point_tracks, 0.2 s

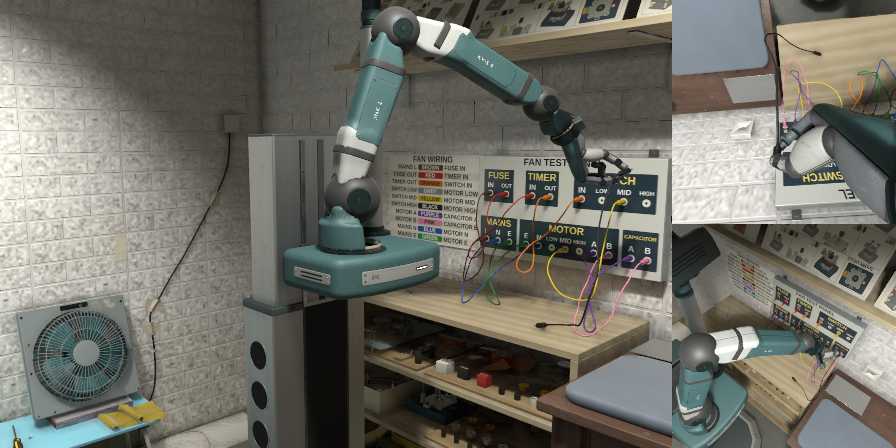R 626 -116 1333, 98 18 -2, -15 88 45, 1, tips 16 36 124, 16 59 125, 7 44 64. Base. Camera 457, -1 -99 -14
0: (564.8, 161.1, 1.335)
1: (620.3, 166.3, 1.328)
2: (617.0, 174.8, 1.337)
3: (0.016, 0.036, 0.124)
4: (0.016, 0.059, 0.125)
5: (0.007, 0.044, 0.064)
base: (0.000, 0.000, 0.000)

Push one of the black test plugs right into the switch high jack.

0: (575.2, 171.9, 1.359)
1: (628.2, 180.1, 1.359)
2: (624.5, 188.2, 1.366)
3: (0.016, 0.042, 0.122)
4: (0.017, 0.052, 0.123)
5: (0.007, 0.044, 0.063)
